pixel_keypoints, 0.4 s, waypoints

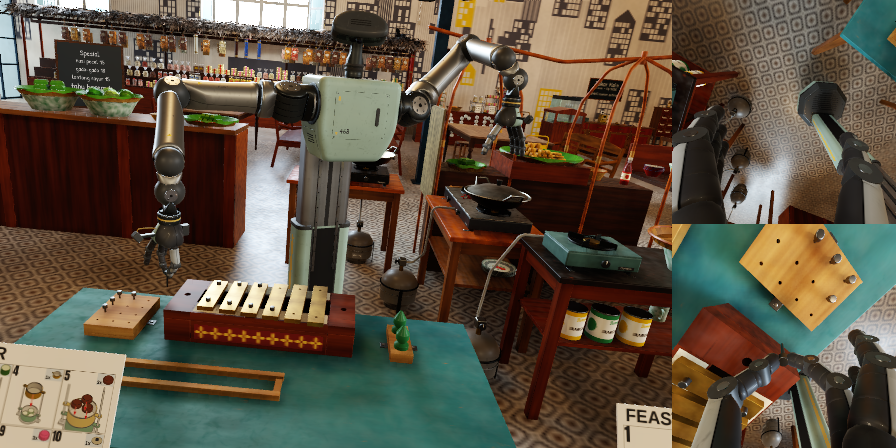R -469 130 1318, -16 92 36, -70 -36 62, 6, tips 0 -13 143, 23 78 144, 0 10 145, -23 83 143. L 570 -253 1630, -9 95 31, -90 5 -43, 126, tips 0 76 145, 23 -74 147, 0 -74 147, -23 -74 147. Base. Camera 1517, 9 -95 -31

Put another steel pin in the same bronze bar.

R370499505369560507366556504t500526485i500500500m500462473r500499501 L670336500 B500500500
